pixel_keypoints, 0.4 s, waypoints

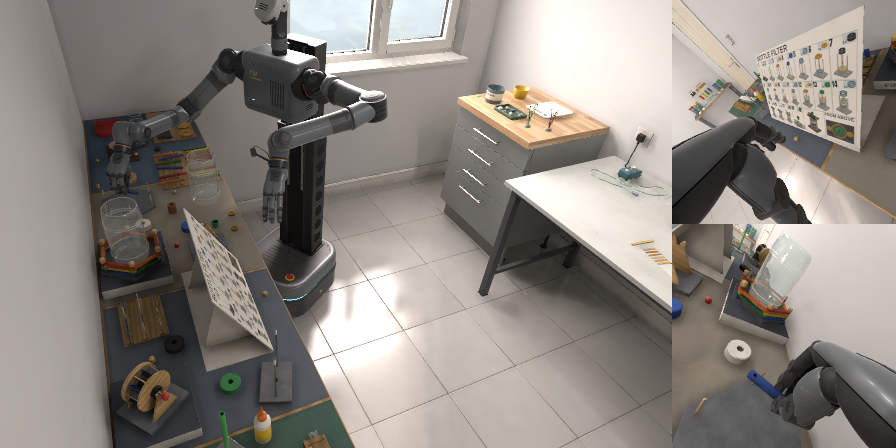R -805 -131 1821, -7 85 53, -10 52 -85, 4, tips 18 36 123, 24 57 125, 6 56 124, -14 43 56. L -216 -53 1599, -5 79 60, 4 -60 80, 96, tips 17 13 122, 29 -106 123, 6 -107 125, -18 -107 121. Base. Camera 1143, 6 -79 -61

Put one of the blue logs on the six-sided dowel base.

R273419477281459480279463486t505536482i498479491m500486492r500500500 L434430500438461500432490500 B500500500
